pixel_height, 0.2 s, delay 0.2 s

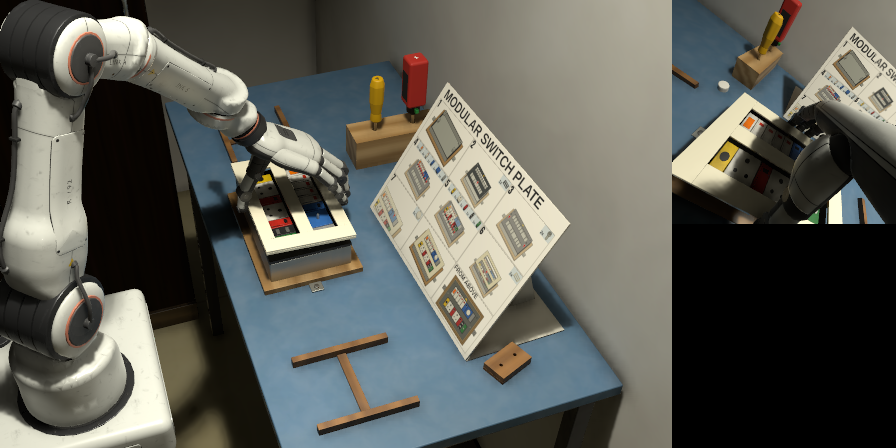R -95 1067 1249, -6 100 -2, 95 6 32, 136, tips 21 -22 171, 30 161 169, 6 161 172, -17 161 166, -40 151 142. Base. Camera 1155, 0 67 74, 100 1 0

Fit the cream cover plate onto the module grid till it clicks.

R288201078499500503500t498536505i500476507m500483503r500490503 B500500500
